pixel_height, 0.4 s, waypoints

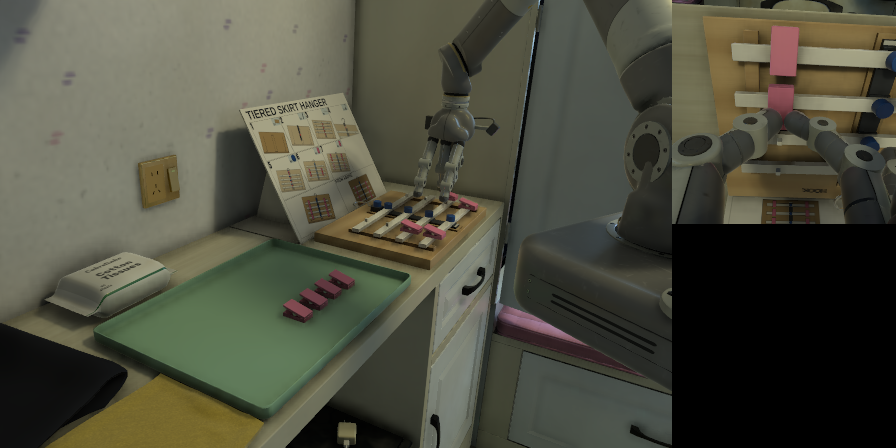R 270 328 1192, 0 100 0, -51 0 -86, 1, tips 0 -14 176, 30 105 172, 0 10 178, -30 104 171. Base. Camera 418, 1 34 94, 100 -2 0

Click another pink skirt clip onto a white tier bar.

R445185082501500499499t500504499i500502499m500494498r500502499 B500500500
